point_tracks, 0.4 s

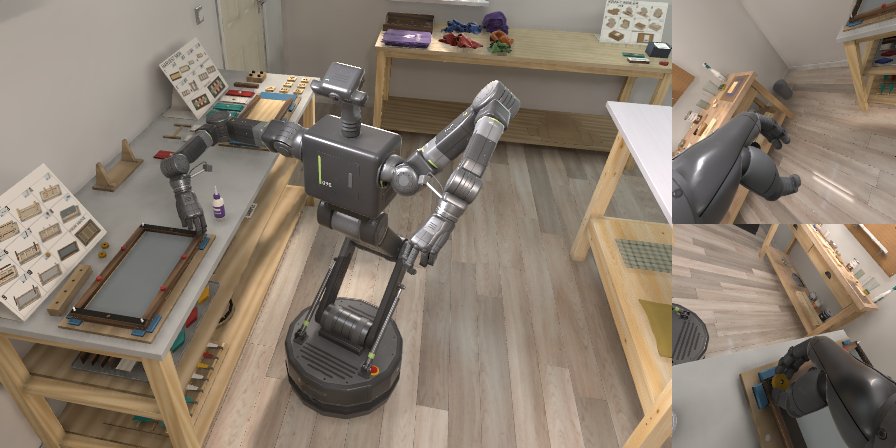R -464 16 1686, -1 78 62, 49 54 -68, 17, tips 15 32 123, 24 63 125, 6 64 124, -9 40 63, -21 39 57. L 210 97 1253, -2 79 62, 75 -40 52, 46, tips 15 -16 124, 24 -77 125, 6 -77 125, -10 -40 66, -22 -39 60. Base. Camera 1119, 1 -79 -62
0: (191.9, 198.8, 1.612)
1: (196.3, 224.6, 1.699)
2: (199.6, 230.7, 1.674)
3: (0.015, 0.032, 0.123)
4: (0.024, 0.063, 0.125)
5: (0.006, 0.064, 0.124)
6: (-0.009, 0.040, 0.063)
7: (-0.021, 0.039, 0.057)
10: (424.4, 224.3, 1.179)
11: (426.9, 256.0, 1.270)
12: (409.5, 267.5, 1.236)
13: (0.015, -0.016, 0.124)
14: (0.024, -0.077, 0.125)
15: (0.006, -0.077, 0.125)
16: (-0.010, -0.040, 0.066)
17: (-0.022, -0.039, 0.060)
base: (0.000, 0.000, 0.000)

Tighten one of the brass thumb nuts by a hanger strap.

0: (191.7, 198.9, 1.611)
1: (199.3, 225.8, 1.693)
2: (196.2, 229.6, 1.677)
3: (0.019, 0.062, 0.111)
4: (0.021, 0.048, 0.119)
5: (0.006, 0.051, 0.119)
6: (-0.010, 0.040, 0.059)
7: (-0.021, 0.040, 0.053)
10: (424.6, 224.9, 1.178)
11: (427.2, 256.5, 1.270)
12: (409.7, 268.1, 1.235)
14: (0.024, -0.076, 0.125)
17: (-0.021, -0.039, 0.059)
